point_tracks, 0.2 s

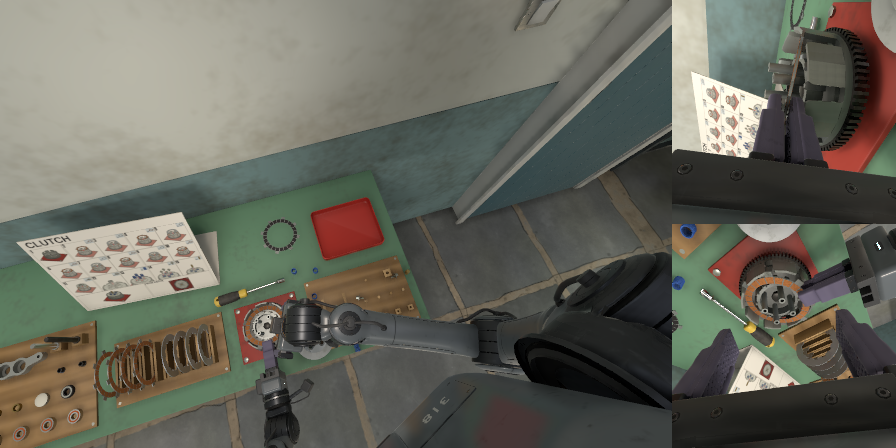R -128 261 749, -34 35 87, -10 91 -40, 94. L -191 344 859, -28 -80 53, 6 53 84, 8. Base. Head -39 69. Camera 1774, 0 -36 -93
0: (293.7, 326.2, 0.644)
1: (287.0, 305.2, 0.772)
2: (279.1, 353.8, 0.726)
10: (275.2, 391.2, 0.796)
11: (268.7, 345.7, 0.871)
12: (266.3, 343.8, 0.847)
base: (0.000, 0.000, 0.000)
head: (-0.689, 1.200)

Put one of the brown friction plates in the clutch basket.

0: (293.8, 326.2, 0.645)
1: (287.1, 305.2, 0.772)
2: (279.2, 353.8, 0.727)
10: (275.5, 391.6, 0.796)
11: (268.9, 346.2, 0.871)
12: (266.5, 344.3, 0.847)
